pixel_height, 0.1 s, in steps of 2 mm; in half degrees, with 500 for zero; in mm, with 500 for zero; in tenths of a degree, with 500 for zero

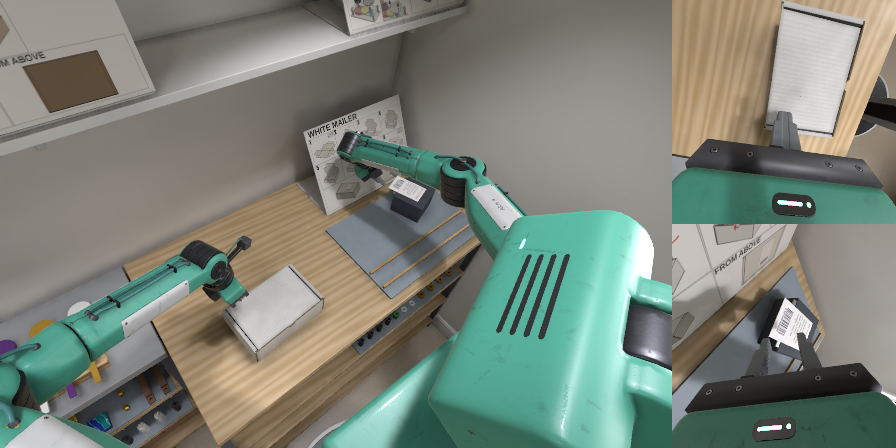R 241 848 911, 69 71 16, 69 -70 16, 39. L -179 836 442, 19 97 17, 68 0 -73, 0. Base. Camera 1799, 6 77 63, 100 -8 0

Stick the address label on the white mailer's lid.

R386178471 L238294482500500500501 B500500500
